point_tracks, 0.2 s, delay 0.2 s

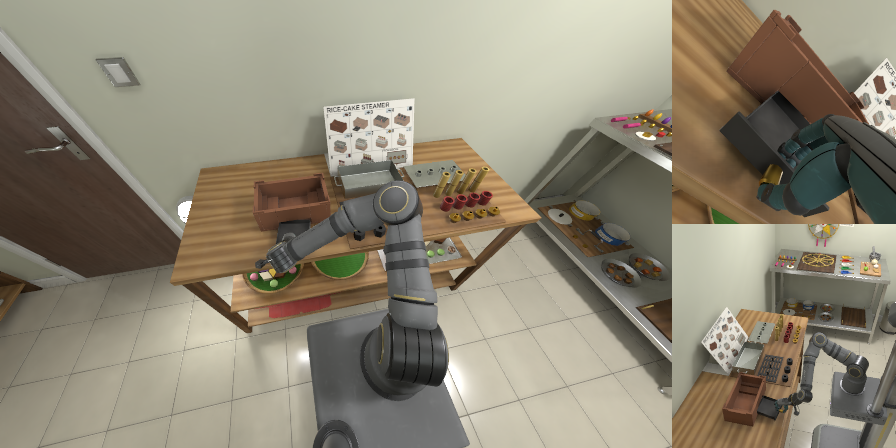R -155 91 788, 0 51 86, -5 -86 51, 23, tips 14 20 104, 18 55 106, 4 56 105. Base. Camera 712, 0 -62 -79
0: (284.2, 232.7, 0.684)
1: (290.5, 254.4, 0.777)
2: (291.1, 243.2, 0.799)
3: (0.014, 0.020, 0.104)
4: (0.018, 0.055, 0.106)
5: (0.004, 0.056, 0.105)
base: (0.000, 0.000, 0.000)

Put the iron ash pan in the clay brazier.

0: (285.0, 228.7, 0.692)
1: (291.1, 248.7, 0.789)
2: (291.3, 241.5, 0.803)
3: (0.016, 0.039, 0.100)
4: (0.017, 0.041, 0.101)
5: (0.003, 0.049, 0.103)
